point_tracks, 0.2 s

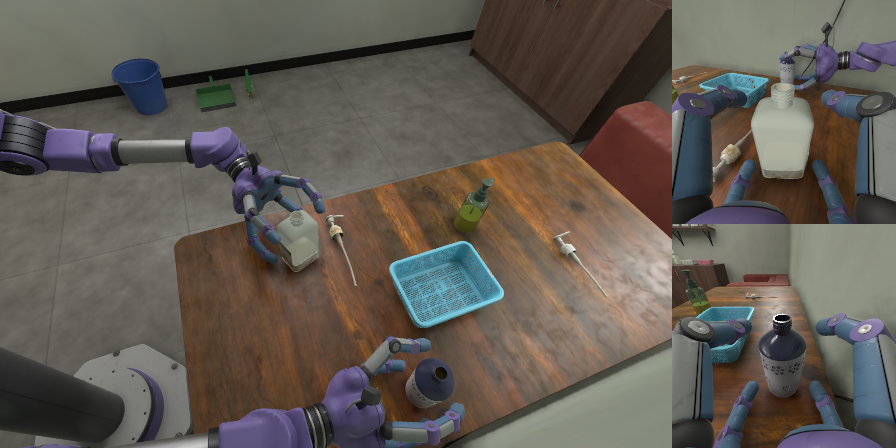R 148 278 588, 91 -10 41, 6 99 13, 126, tips 0 -73 179, 72 0 179, 0 72 179, -72 0 179. L -92 19 757, 65 73 -21, -38 7 -92, 143, tips 0 81 179, 81 0 179, 0 -81 179, -81 0 179. Camera 1471, 3 -59 -80
0: (360.1, 408.9, 0.539)
1: (420.6, 345.7, 0.579)
2: (422.5, 424.9, 0.598)
3: (0.000, -0.073, 0.179)
4: (0.072, 0.000, 0.179)
5: (0.000, 0.072, 0.179)
6: (-0.072, 0.000, 0.179)
10: (260.2, 192.9, 0.782)
11: (272.8, 235.7, 0.682)
12: (309.8, 228.5, 0.832)
13: (0.000, 0.081, 0.179)
14: (0.081, 0.000, 0.179)
15: (0.000, -0.081, 0.179)
16: (-0.081, 0.000, 0.179)

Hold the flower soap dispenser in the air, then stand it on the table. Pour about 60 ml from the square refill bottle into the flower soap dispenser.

0: (364.1, 408.5, 0.546)
1: (423.6, 346.1, 0.586)
2: (425.3, 424.6, 0.605)
3: (0.000, -0.074, 0.179)
4: (0.073, 0.000, 0.179)
5: (0.000, 0.073, 0.179)
6: (-0.073, 0.000, 0.179)
10: (262.8, 196.5, 0.782)
11: (275.9, 239.9, 0.682)
12: (312.2, 231.8, 0.832)
13: (0.000, 0.081, 0.178)
